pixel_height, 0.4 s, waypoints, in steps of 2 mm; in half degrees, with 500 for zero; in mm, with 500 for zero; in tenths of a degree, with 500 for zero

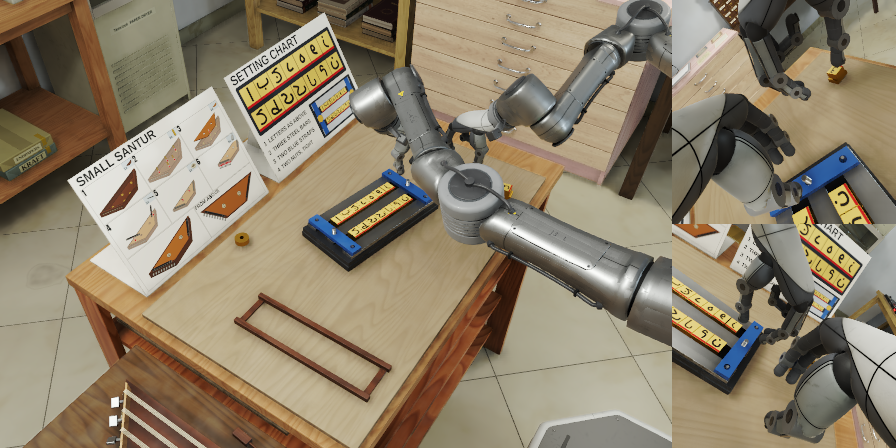R 274 880 1102, 0 100 0, -68 0 73, 40, tips 14 23 134, 26 79 136, 7 79 135, -11 43 71. L 160 910 1125, 0 100 0, -75 0 -66, 29, tips 15 -28 134, 26 -73 135, 7 -73 135, -11 -43 71. Base. Camera 1843, 0 70 72, 100 0 0

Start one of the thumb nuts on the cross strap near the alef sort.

R462160482500500500501t500500500i500500500m500500500r500500500 L409164468500500500501t500500500i500500500m500500500r500500500 B519500500
